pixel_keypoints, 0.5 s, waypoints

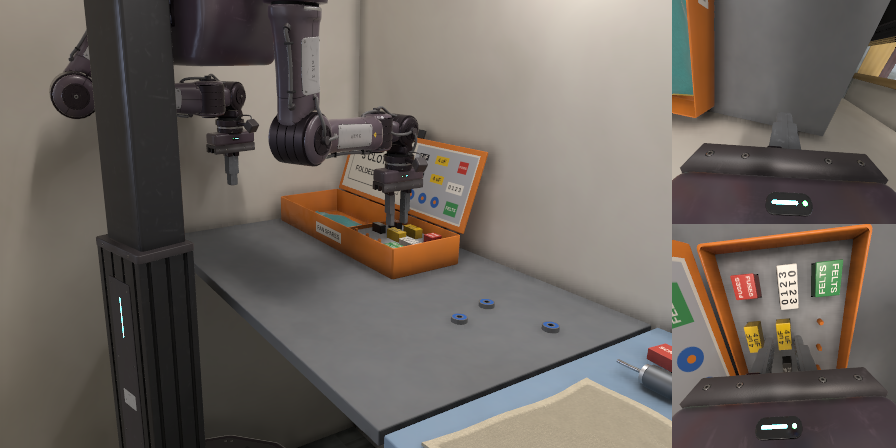R 142 -12 1403, 0 96 29, -85 15 -50, 28. L -260 -110 1509, 0 96 29, -76 18 -63, 0. Base. Camera 1278, 1 -96 -29

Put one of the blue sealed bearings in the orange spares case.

R570417458580493463556499455 L394362500392434499401432502 B500500500
